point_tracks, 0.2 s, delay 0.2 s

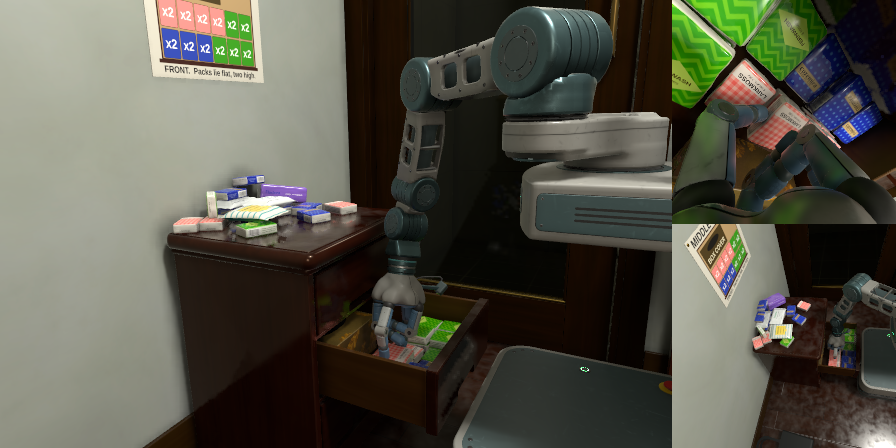R 120 262 975, -10 99 -1, -51 -7 -86, 63, tips 0 -41 158, -23 0 97, 0 41 158, 15 0 129. Base. Camera 793, -4 -97 -23
0: (398.0, 290.7, 0.977)
1: (400.0, 344.5, 1.010)
2: (383.9, 351.0, 0.939)
3: (0.000, -0.041, 0.158)
4: (-0.023, 0.000, 0.097)
5: (0.000, 0.041, 0.158)
6: (0.015, 0.000, 0.129)
base: (0.000, 0.000, 0.000)

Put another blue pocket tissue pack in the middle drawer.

0: (399.2, 271.1, 0.960)
1: (403.1, 324.8, 1.000)
2: (386.3, 332.4, 0.930)
3: (0.000, -0.040, 0.157)
4: (-0.024, 0.000, 0.098)
6: (0.017, 0.000, 0.127)
